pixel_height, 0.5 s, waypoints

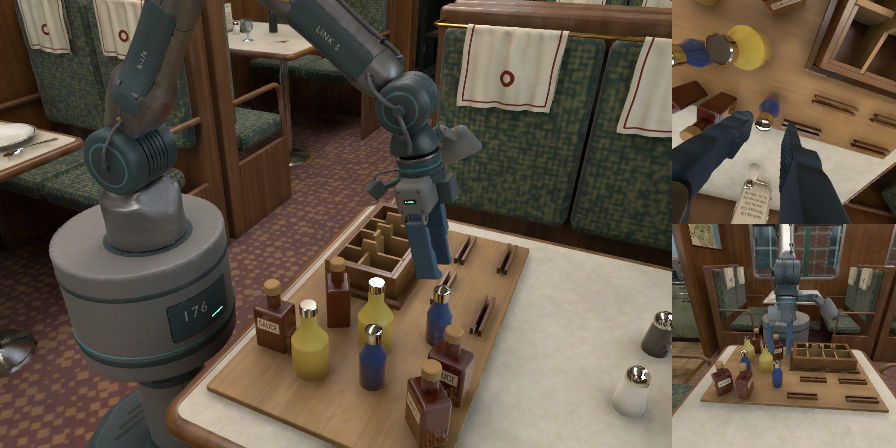R 155 470 708, 24 97 -11, 45 0 89, 39. Base. Camera 619, -1 50 87, 100 1 0

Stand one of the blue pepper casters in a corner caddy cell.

R446270139498500498500 B500500500
